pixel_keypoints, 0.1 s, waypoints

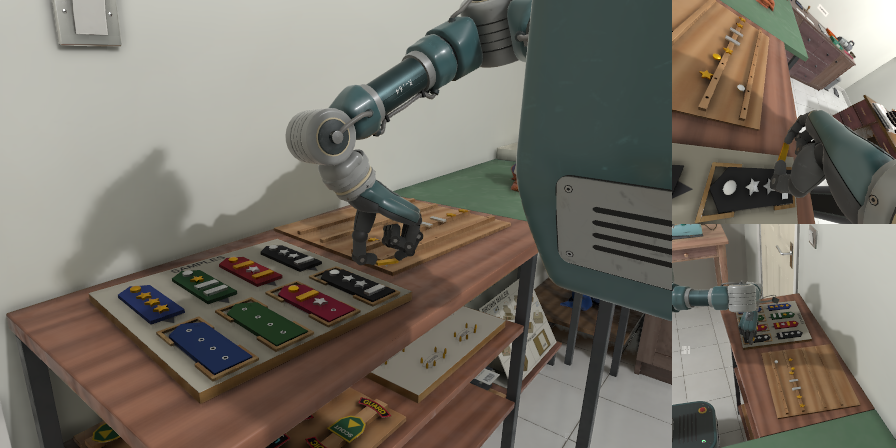R 75 59 744, 1 95 30, 93 -12 34, 17, tips 17 24 107, 17 68 109, 7 45 62, -11 42 56, -22 42 51. Base. Camera 1175, -1 -95 -30

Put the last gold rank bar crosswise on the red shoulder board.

R520463418513592422526587422t500505498i501492497m500500500r501500500l500500500 B500500500
